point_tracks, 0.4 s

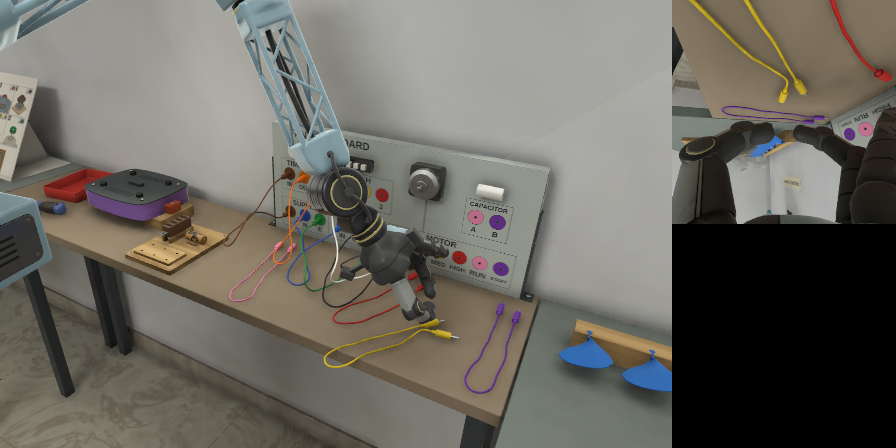R 175 144 876, 63 71 33, 19 -54 82, 22, tips 0 -24 158, 30 123 158, 0 22 160, -30 123 159. Camera 601, 2 -89 -45
0: (391.9, 256.6, 0.837)
1: (430.2, 309.6, 0.859)
2: (430.8, 294.0, 0.894)
3: (0.000, -0.024, 0.158)
4: (0.030, 0.123, 0.158)
5: (0.000, 0.022, 0.160)
6: (-0.030, 0.123, 0.159)

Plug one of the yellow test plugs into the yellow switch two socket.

0: (399.0, 255.6, 0.864)
1: (436.5, 310.4, 0.872)
2: (440.6, 295.7, 0.905)
3: (0.000, -0.024, 0.157)
4: (0.030, 0.125, 0.157)
5: (0.000, 0.022, 0.161)
6: (-0.030, 0.125, 0.157)
